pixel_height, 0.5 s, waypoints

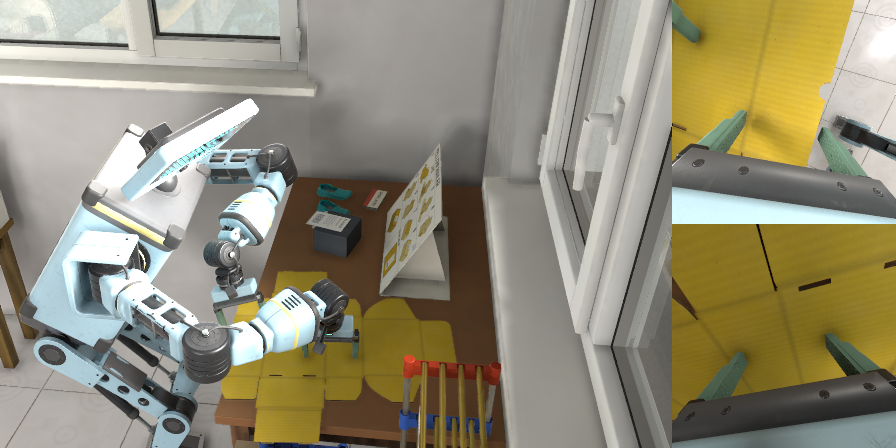R -21 1237 1298, 1 98 20, -100 0 4, 109. L -238 1244 1400, 26 93 -27, -96 27 0, 100. Base. Camera 1253, 0 55 83, 100 1 0

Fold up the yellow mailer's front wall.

R329353010500500500501 L252323016500502500500 B500500500
